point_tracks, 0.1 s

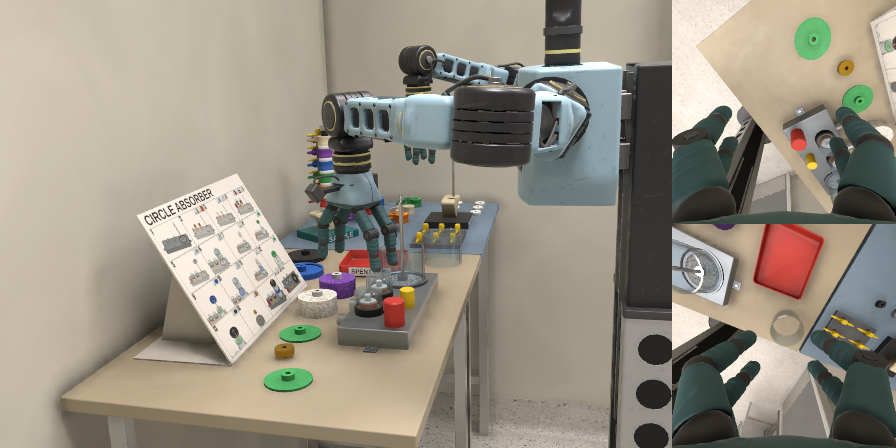R 198 -160 1646, 5 97 23, -14 -22 97, 54, tips 19 -35 131, 19 35 131, -19 34 131, -19 -35 131. L 32 47 1110, 6 97 24, -67 -14 73, 105, tips 19 60 131, 19 -61 131, -19 -60 131, -19 60 131. Base. Camera 506, -5 -97 -23
0: (417.7, 103.8, 1.619)
1: (422.9, 157.3, 1.611)
2: (415.0, 153.3, 1.682)
3: (0.019, -0.035, 0.131)
4: (0.019, 0.035, 0.131)
5: (-0.019, 0.034, 0.131)
6: (-0.019, -0.035, 0.131)
10: (351.6, 178.3, 1.081)
11: (329.4, 246.3, 1.155)
12: (383.6, 259.7, 1.064)
13: (0.019, 0.060, 0.131)
14: (0.019, -0.061, 0.131)
15: (-0.019, -0.060, 0.131)
16: (-0.019, 0.060, 0.131)
base: (0.000, 0.000, 0.000)

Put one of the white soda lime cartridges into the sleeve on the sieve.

0: (417.9, 114.0, 1.624)
1: (423.0, 167.4, 1.616)
2: (415.1, 163.0, 1.687)
5: (-0.019, 0.035, 0.131)
6: (-0.019, -0.036, 0.131)
10: (352.5, 193.1, 1.088)
11: (330.4, 259.7, 1.161)
12: (384.2, 274.2, 1.071)
14: (0.019, -0.060, 0.132)
